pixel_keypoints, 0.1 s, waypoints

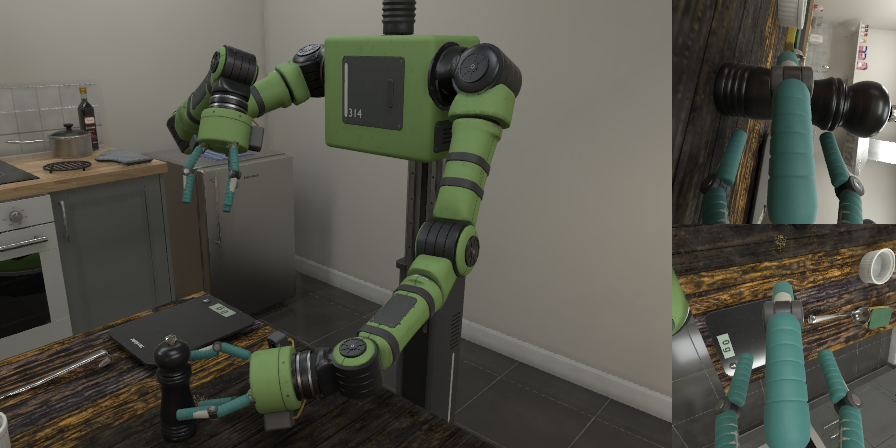R -197 -36 905, -12 98 -14, -29 -17 -94, 73. L -197 230 763, -98 16 7, -16 -64 -75, 81. Camera 509, 0 -95 -31

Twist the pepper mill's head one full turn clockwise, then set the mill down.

R389360500392474500364457500 L486686480388677480410729481
